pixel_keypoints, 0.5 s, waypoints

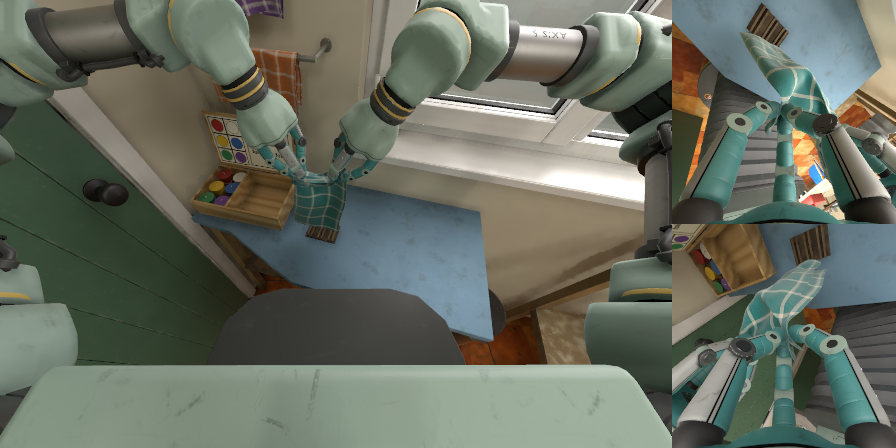R 2 -101 436, -46 41 79, 34 90 -27, 0, tips 0 -5 148, 10 7 148, -6 3 148. L -74 -107 442, 32 50 80, 54 -79 29, 0, tips 0 5 148, 8 -7 150, -7 -3 148. Base. Head 0 54. Camera 619, 0 -58 -82

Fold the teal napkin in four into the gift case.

R538352492498409500505435488t500521487i475484482m524486482 L428337491469408500457430487t500480488i473518480m523512483 B510513537
